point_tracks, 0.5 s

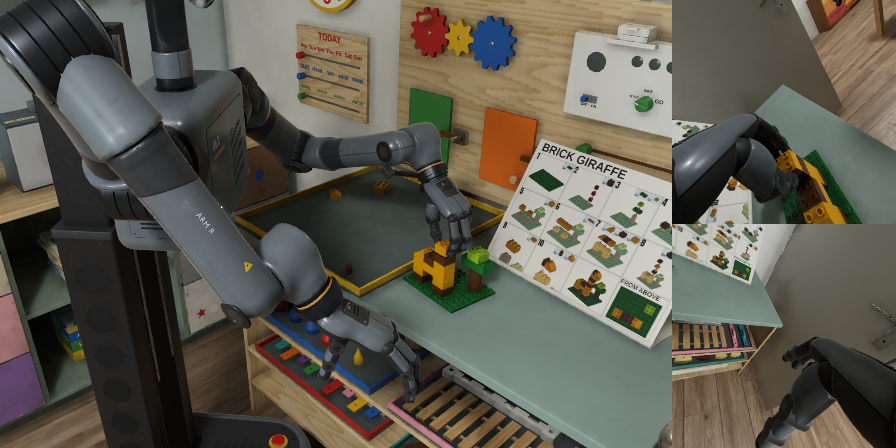R 43 211 870, 1 88 47, 99 4 -11, 96, tips 17 -13 122, 29 106 123, 6 107 125, -18 107 121. L 228 42 1288, 6 89 46, -57 -35 75, 25, tips 18 -26 123, 25 -68 124, 6 -68 124, -14 -43 56. Base. Camera 1464, -1 -89 -47
0: (366.6, 303.2, 0.815)
1: (324.7, 371.1, 0.877)
2: (407.4, 376.9, 0.864)
3: (0.017, -0.013, 0.122)
4: (0.029, 0.106, 0.123)
5: (0.006, 0.107, 0.125)
6: (-0.018, 0.107, 0.121)
10: (446.4, 190.7, 1.233)
11: (437.5, 239.5, 1.305)
12: (452.6, 247.6, 1.271)
13: (0.018, -0.026, 0.123)
14: (0.025, -0.068, 0.124)
15: (0.006, -0.068, 0.124)
16: (-0.014, -0.043, 0.056)
base: (0.000, 0.000, 0.000)

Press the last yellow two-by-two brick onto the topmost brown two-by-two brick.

0: (367.3, 303.4, 0.815)
1: (325.2, 371.3, 0.877)
2: (407.9, 377.1, 0.864)
10: (445.3, 200.4, 1.243)
11: (438.7, 249.6, 1.310)
12: (448.7, 255.1, 1.287)
13: (0.023, -0.065, 0.106)
14: (0.023, -0.048, 0.117)
15: (0.006, -0.047, 0.115)
16: (-0.013, -0.043, 0.056)
